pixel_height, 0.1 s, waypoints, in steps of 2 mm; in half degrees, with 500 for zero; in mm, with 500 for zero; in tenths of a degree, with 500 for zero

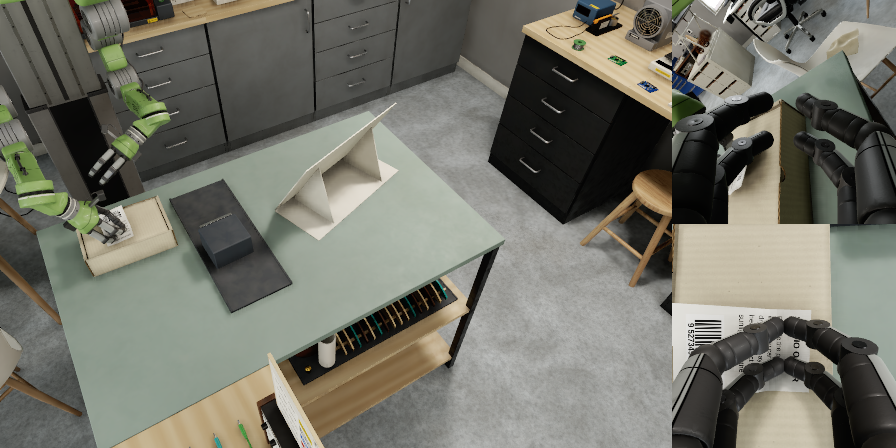R -615 1117 962, 46 85 26, 50 -1 -87, 0, tips 19 -6 146, 18 7 146, -18 6 145, -18 -7 145. L -702 1062 1130, -60 38 -71, -35 67 65, 17, tips 18 16 147, 18 -16 147, -18 -16 147, -18 17 147. Base. Camera 2075, 1 75 67, 100 -1 0

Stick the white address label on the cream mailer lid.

R115229481493502514500t500502498i500497499m500498499r500502500 L098176506500501500501t500500500i500501500m500501500r500500500 B500500500
